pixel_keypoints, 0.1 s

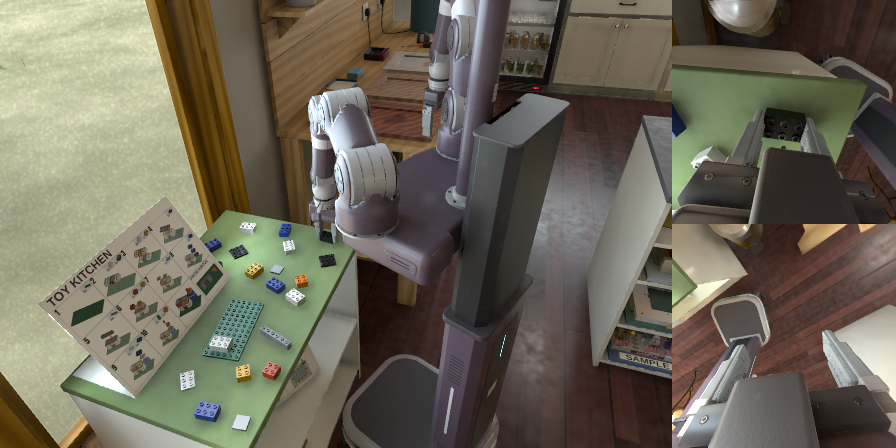R 312 -303 1446, 5 80 60, 67 -47 57, 94. L -25 36 1496, 5 80 60, 89 23 -39, 46. Base. Camera 945, -5 -80 -60

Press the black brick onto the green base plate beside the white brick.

R602297500589363500609343500 L486470489495520491480514488 B500500500
